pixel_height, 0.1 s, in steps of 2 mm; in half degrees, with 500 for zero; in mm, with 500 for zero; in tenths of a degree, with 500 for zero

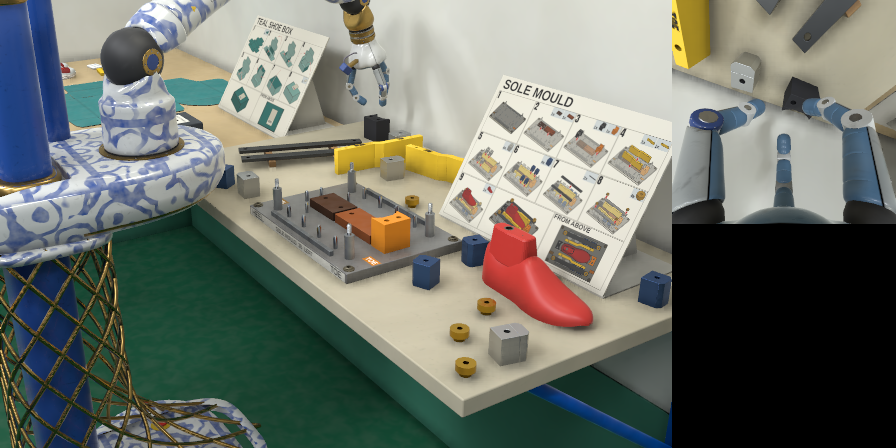R 90 547 2041, 21 97 13, -40 -4 91, 48, tips 0 -32 146, 28 16 146, -28 16 147. Base. Camera 1487, -1 40 92, 100 1 0

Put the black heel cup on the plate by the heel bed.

R375100462497484497501t500500500i499500500m500500500 B500500500
